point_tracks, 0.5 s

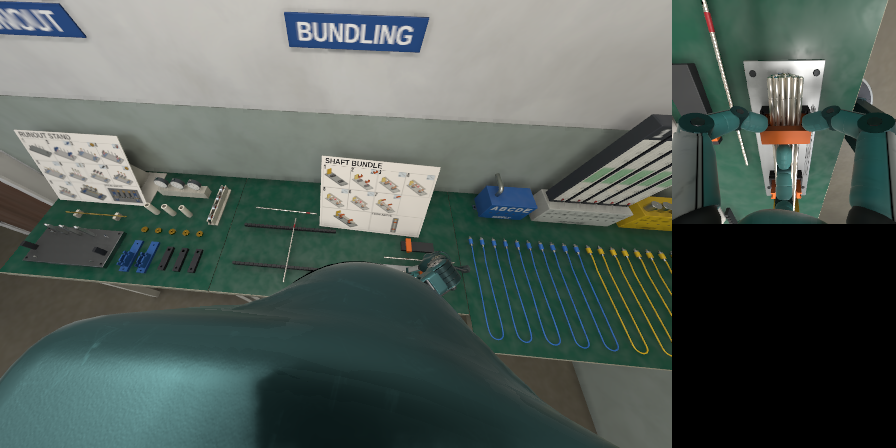R 316 190 816, -2 47 88, -58 71 -39, 40, tips 0 -29 136, 27 16 136, -22 13 136. Base. Camera 1640, 0 -47 -88
0: (435.6, 265.2, 0.710)
1: (425.4, 268.8, 0.827)
2: (418.3, 282.0, 0.804)
3: (0.000, -0.029, 0.136)
4: (0.027, 0.016, 0.136)
5: (-0.022, 0.013, 0.136)
base: (0.000, 0.000, 0.000)

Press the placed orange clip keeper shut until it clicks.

0: (436.6, 265.3, 0.702)
1: (426.9, 268.8, 0.820)
2: (419.8, 282.5, 0.796)
3: (0.000, -0.029, 0.137)
4: (0.025, 0.015, 0.137)
5: (-0.025, 0.014, 0.137)
